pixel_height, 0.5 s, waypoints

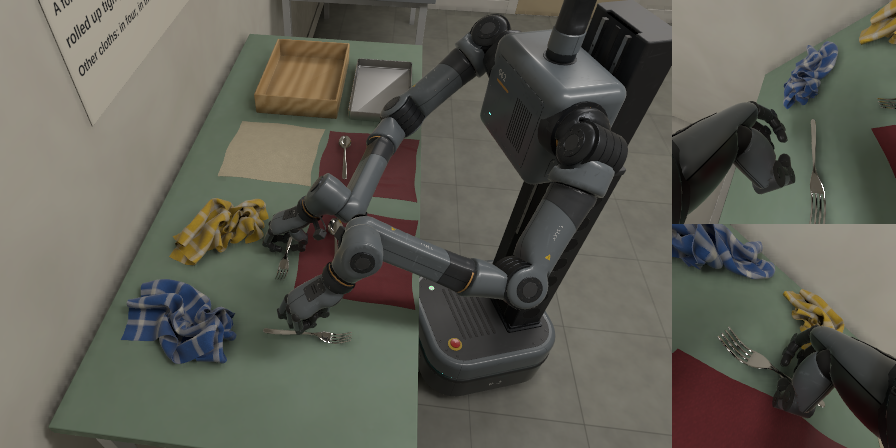R -116 955 800, 0 100 0, -99 0 16, 8, tips 17 29 107, 25 63 109, 6 44 74, -13 40 66. L -54 875 546, -1 100 0, 94 1 35, 8, tips 17 -29 107, 25 -63 108, 6 -44 75, -13 -40 67. Base. Camera 963, 1 73 68, 100 -1 0

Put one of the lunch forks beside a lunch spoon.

R286249005500500500493t500505500i500495500m500500499r500500500 L305319088500500500501t500500500i500500500m500500500r500500500 B500500500
